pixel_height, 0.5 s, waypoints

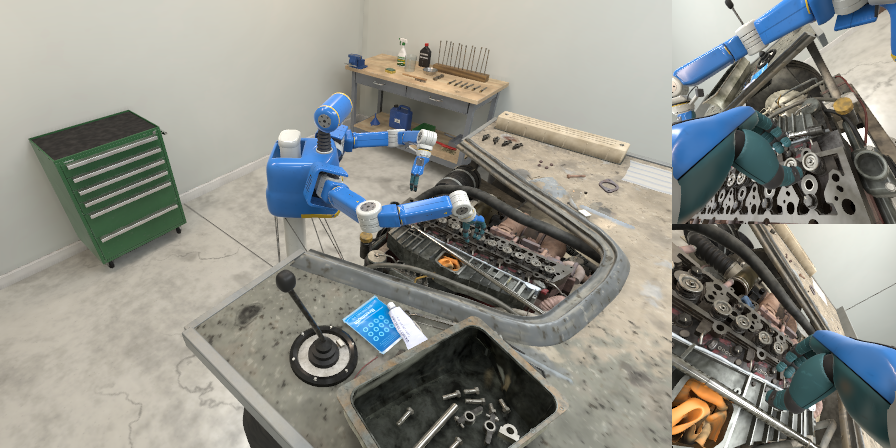R 539 996 1206, 8 99 -12, 85 -1 52, 32, tips 15 23 124, 21 70 126, 4 70 125. L 365 981 1563, -1 100 0, 31 0 95, 34, tips 15 -22 125, 21 -71 125, 4 -71 125. Base. Camera 1137, 0 61 79, 100 0 0

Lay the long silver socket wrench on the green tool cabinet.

R480258092497486499500t500500501i500500500m500500500 L405211090499566500499t500500500i500500500 B500500500
